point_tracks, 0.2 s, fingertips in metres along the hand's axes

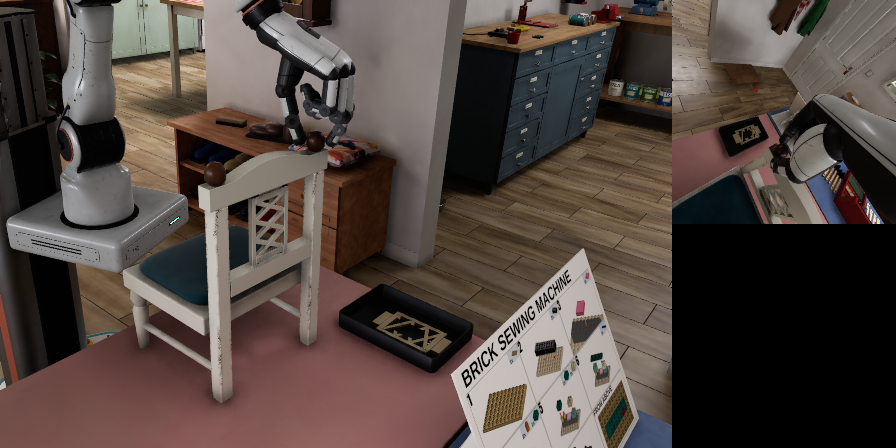R -32 -144 1018, -5 90 42, 99 8 -6, 16, tips 21 41 177, 22 93 178, 10 63 105, -14 58 94, -30 57 85. Base. Camera 1460, 5 -90 -44
0: (317.5, 57.5, 0.967)
1: (304.0, 132.6, 1.019)
2: (326.1, 134.1, 1.017)
3 thumb: (0.021, 0.041, 0.177)
4 index: (0.022, 0.093, 0.178)
5 middle: (0.010, 0.063, 0.105)
6 ring: (-0.014, 0.058, 0.094)
7 little: (-0.030, 0.057, 0.085)
base: (0.000, 0.000, 0.000)

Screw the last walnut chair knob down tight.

0: (317.6, 57.7, 0.967)
1: (303.6, 132.7, 1.019)
2: (326.4, 134.3, 1.017)
3 thumb: (0.009, 0.041, 0.177)
4 index: (0.033, 0.092, 0.178)
